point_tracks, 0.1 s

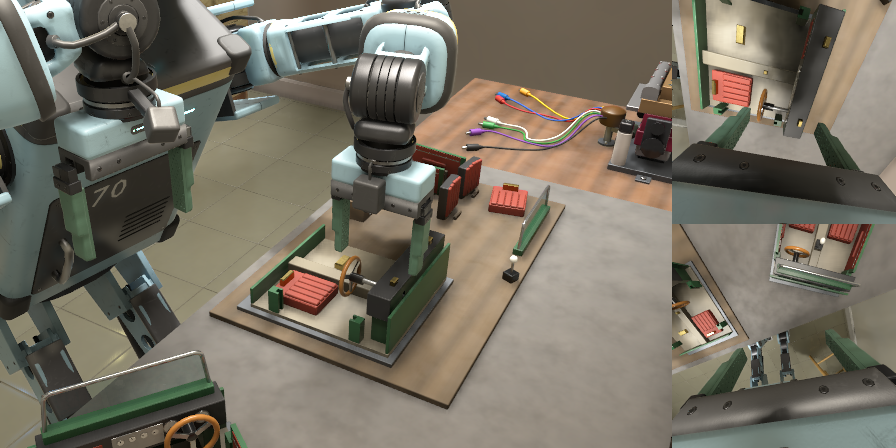R -199 -3 724, -2 86 51, -62 39 -68, 110. L 51 33 886, -2 86 51, 87 27 -41, 90. Base. Camera 609, 2 -86 -51
0: (119.6, 106.7, 0.662)
1: (184.7, 196.5, 0.768)
2: (78.8, 246.9, 0.679)
10: (382.6, 161.6, 0.825)
11: (418.3, 263.4, 0.864)
12: (337.6, 238.1, 0.909)
base: (0.000, 0.000, 0.000)

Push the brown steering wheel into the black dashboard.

0: (119.7, 106.8, 0.662)
1: (184.8, 196.5, 0.768)
2: (78.9, 247.0, 0.679)
10: (381.9, 169.2, 0.831)
11: (417.5, 269.9, 0.870)
12: (337.4, 244.4, 0.915)
